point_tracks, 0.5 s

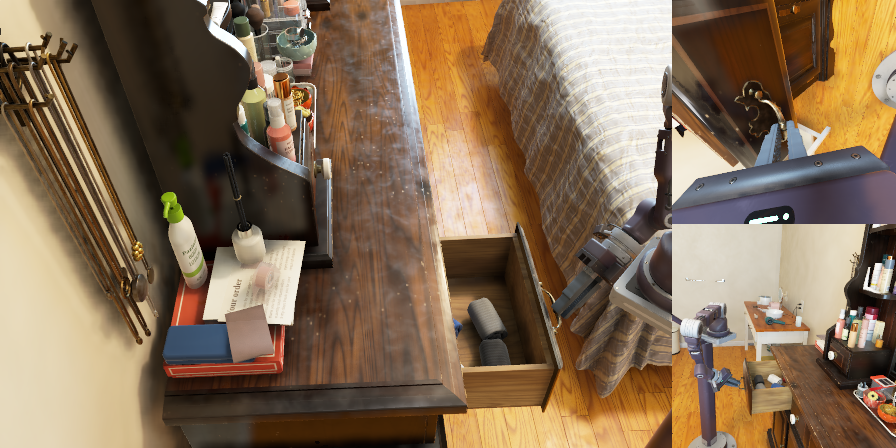R 455 171 1263, -64 75 17, 70 48 53, 13. Camera 1146, -7 -68 -73
0: (603.8, 263.9, 1.243)
1: (557.2, 304.7, 1.254)
2: (565.5, 311.4, 1.271)

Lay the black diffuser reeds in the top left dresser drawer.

0: (605.1, 263.4, 1.243)
1: (557.2, 303.5, 1.253)
2: (569.3, 312.6, 1.276)
